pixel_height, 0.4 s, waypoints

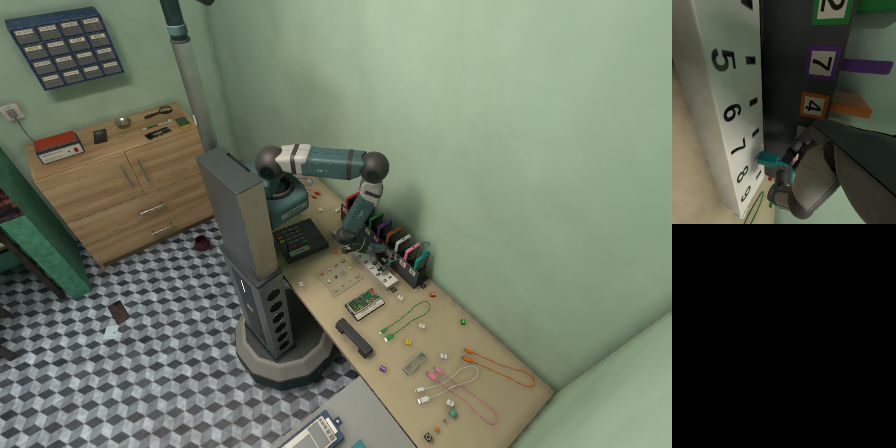R 232 1183 867, 48 61 -63, 78 4 62, 2, tips 18 34 106, 18 59 108, 6 43 74. Base. Camera 1249, 1 73 69, 100 -1 0

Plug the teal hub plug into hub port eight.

R386268062500500500501t500496500i501492500m500500500
